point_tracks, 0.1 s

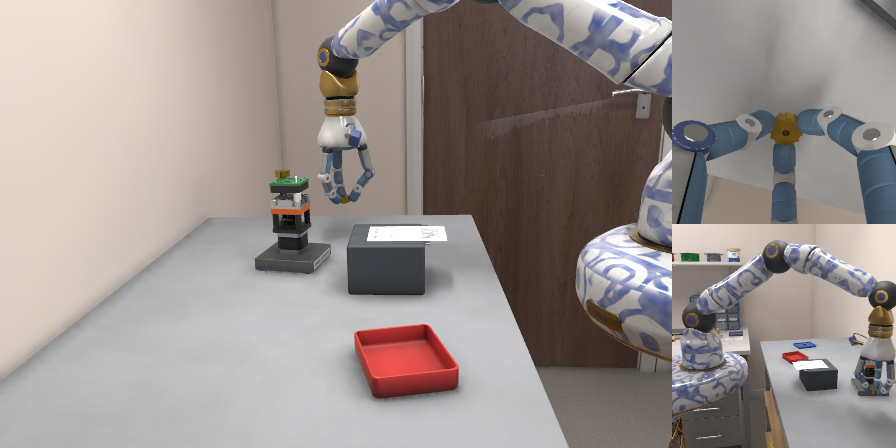R 16 -56 1112, 5 97 25, -96 -2 27, 19, tips 0 -17 146, 16 10 146, -14 8 146. Base. Camera 322, -4 -96 -26
0: (340.5, 129.8, 1.082)
1: (353.4, 193.7, 1.107)
2: (333.6, 193.5, 1.117)
3: (0.000, -0.017, 0.146)
4: (0.016, 0.010, 0.146)
5: (-0.014, 0.008, 0.146)
base: (0.000, 0.000, 0.000)

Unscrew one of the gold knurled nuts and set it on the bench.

0: (341.8, 149.5, 1.091)
1: (350.4, 212.6, 1.116)
2: (338.9, 211.9, 1.126)
3: (0.000, -0.007, 0.141)
4: (0.003, 0.002, 0.139)
5: (-0.002, 0.002, 0.140)
